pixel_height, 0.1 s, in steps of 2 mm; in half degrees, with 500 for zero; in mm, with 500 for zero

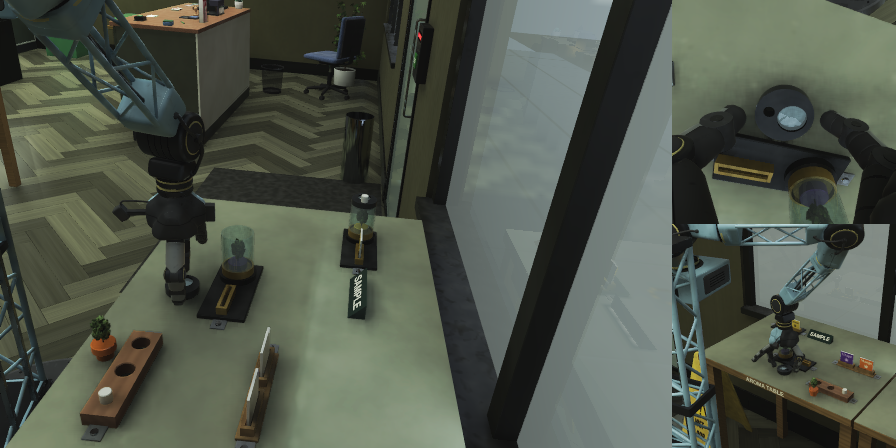R -245 550 801, 0 100 1, -16 -1 99, 75, tips 0 -50 175, 30 125 157, 0 48 178, -30 124 158. Camera 1446, 4 46 89, 100 -8 0

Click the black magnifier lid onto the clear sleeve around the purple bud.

R181279444501501500501t500500500i500500500m500501500r500501499
